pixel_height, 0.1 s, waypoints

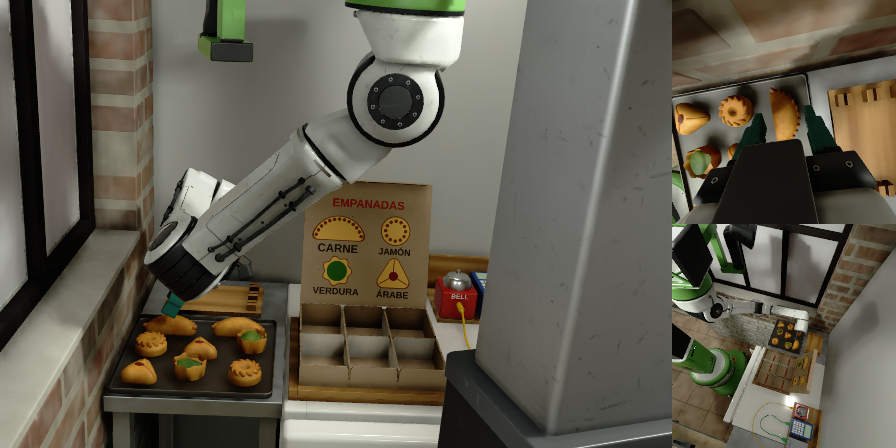R -265 632 1309, -46 89 -2, -5 -1 100, 56. Base. Camera 696, 2 33 94, 100 -7 0

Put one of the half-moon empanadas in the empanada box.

R173315034500501499500 B500500500
